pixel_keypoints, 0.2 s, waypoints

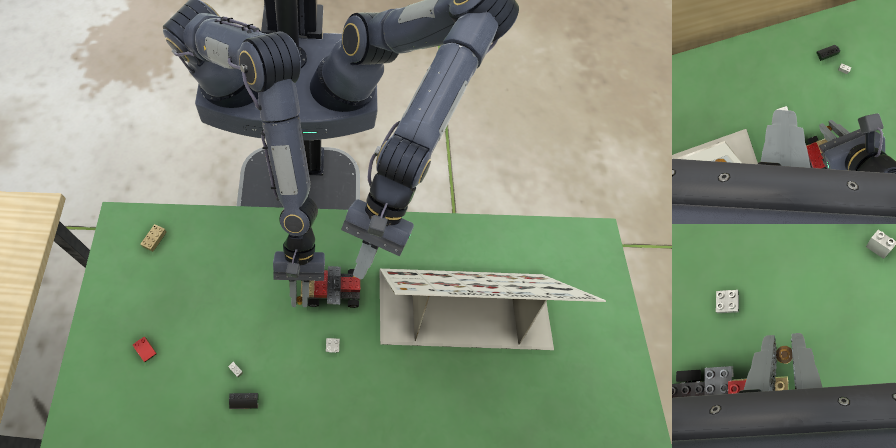R -84 177 1163, -3 87 49, -100 -2 -2, 14. L 45 84 918, -28 82 49, -90 -41 16, 0. Base. Camera 1214, 3 -44 -90

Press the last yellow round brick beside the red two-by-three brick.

R509533506511600505502599506 L544486500 B500499500
